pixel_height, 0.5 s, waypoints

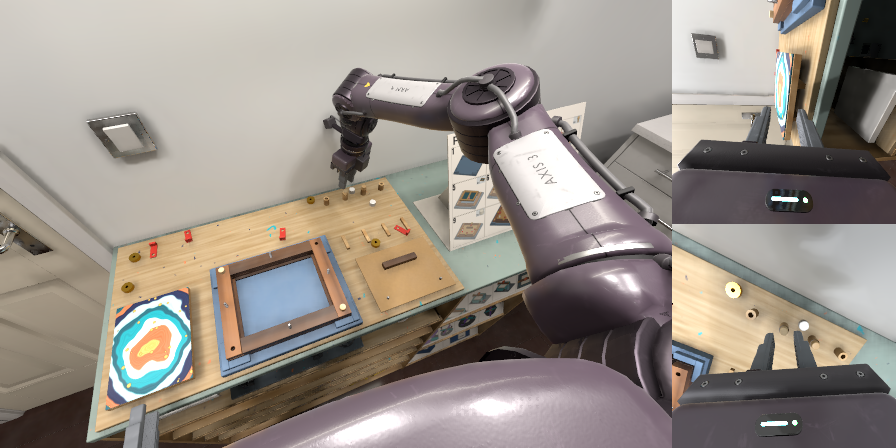R 30 547 593, -10 99 9, 63 0 77, 26. L -326 583 40, -35 16 92, 5 99 -15, 36. Base. Camera 633, 0 78 62, 100 0 0

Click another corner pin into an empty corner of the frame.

R345189051500500500500 L144417051500500500500 B500500500
